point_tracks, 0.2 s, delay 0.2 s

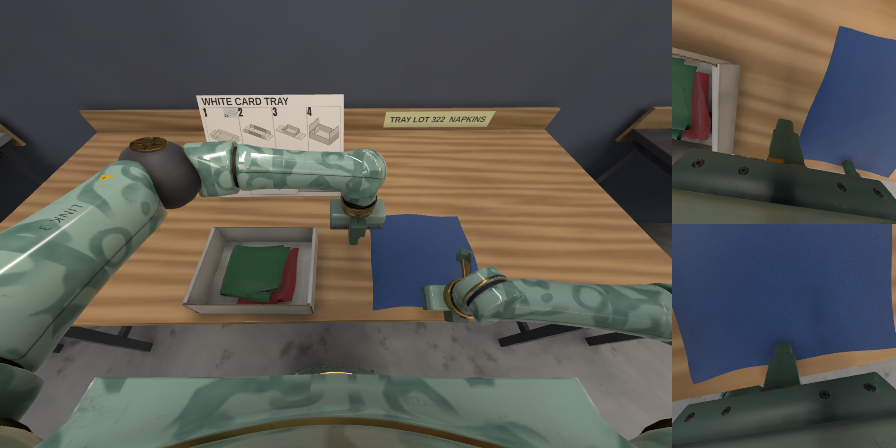R 239 185 549, -1 35 94, 100 1 0, 0. L 43 37 547, 0 59 81, 100 0 1, 0. Base. Head 0 54. Camera 570, 0 -58 -81
0: (458.0, 296.8, 0.437)
1: (428.3, 298.6, 0.549)
2: (436.5, 298.7, 0.549)
10: (356.6, 206.1, 0.450)
11: (356.6, 238.0, 0.547)
12: (348.4, 238.1, 0.547)
base: (0.000, 0.000, 0.000)
head: (0.001, 0.948)

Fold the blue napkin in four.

0: (464.5, 291.5, 0.420)
1: (432.6, 294.9, 0.532)
2: (441.5, 295.0, 0.532)
10: (372.4, 211.5, 0.470)
11: (369.8, 241.4, 0.567)
12: (361.9, 241.5, 0.567)
